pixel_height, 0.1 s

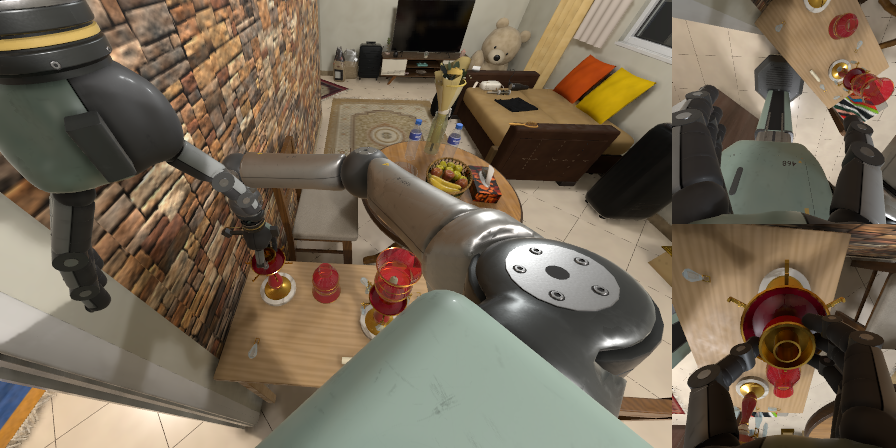R -215 637 442, 1 100 0, -9 0 100, 50, tips 0 -31 144, 23 27 146, 0 36 146, -23 28 146. L -155 189 156, 0 100 0, 78 0 63, 126, tips 0 76 145, 23 -74 147, 0 -74 147, -23 -74 147. Base. Camera 859, 0 74 67, 100 0 0

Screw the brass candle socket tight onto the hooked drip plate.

R266256220499500500501t500499500i500501500m500501500r500501500 L177234671500500500500 B500500500
